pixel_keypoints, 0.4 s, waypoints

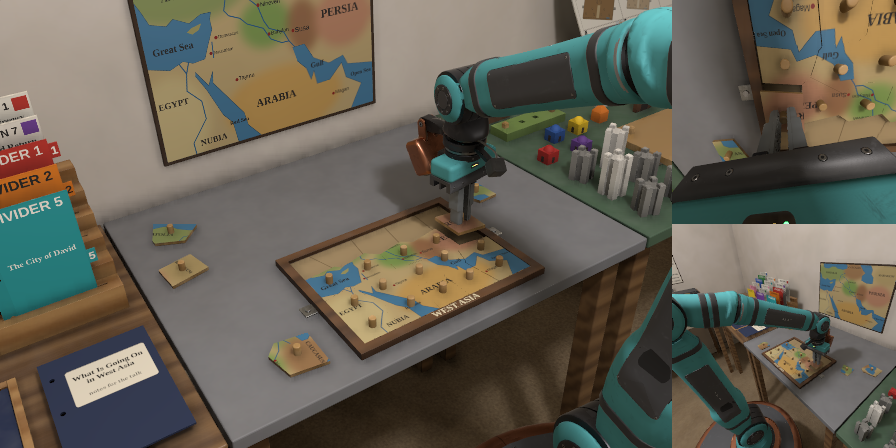R 216 -17 1193, 5 83 55, -77 39 -51, 10. Camera 702, -6 -83 -55

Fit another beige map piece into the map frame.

R627400501628487499620494503
